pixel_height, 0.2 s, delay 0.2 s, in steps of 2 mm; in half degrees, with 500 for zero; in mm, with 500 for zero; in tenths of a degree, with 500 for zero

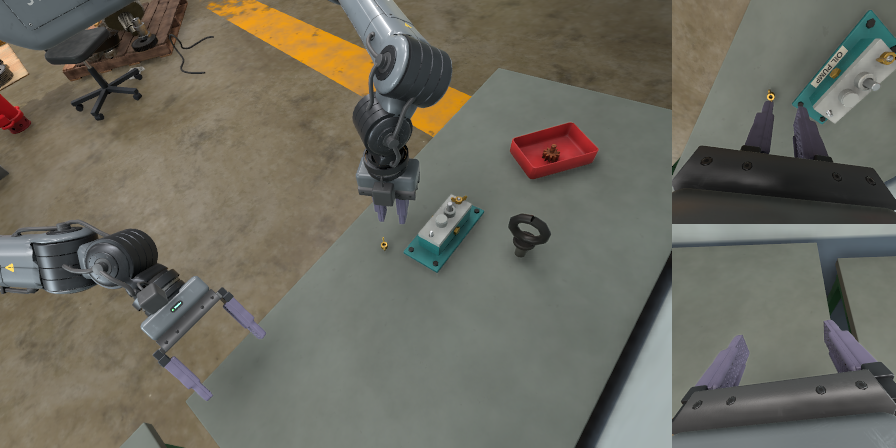R -253 502 158, 59 62 -52, -58 -12 -80, 94. L -3 550 422, 0 100 0, 96 0 -29, 28. Base. Camera 1456, -16 79 59, 98 20 0

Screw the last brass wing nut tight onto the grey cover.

R230359477 L382237420500463500500 B500500500
